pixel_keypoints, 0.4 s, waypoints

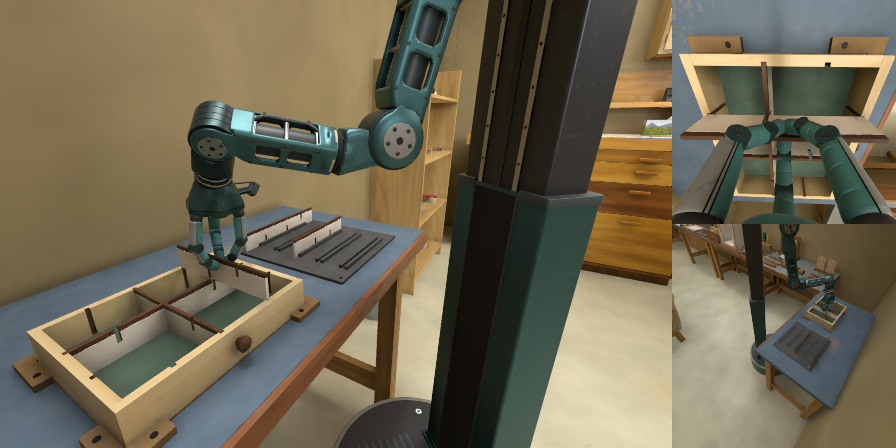R -214 67 568, -3 95 32, 49 29 -82, 0, tips 0 -6 151, 5 3 151, -12 7 152. Base. Camera 1174, -1 -94 -33

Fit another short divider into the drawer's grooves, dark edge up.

R379466507383552524388566486t500524483i472483474m530482476 B500500500
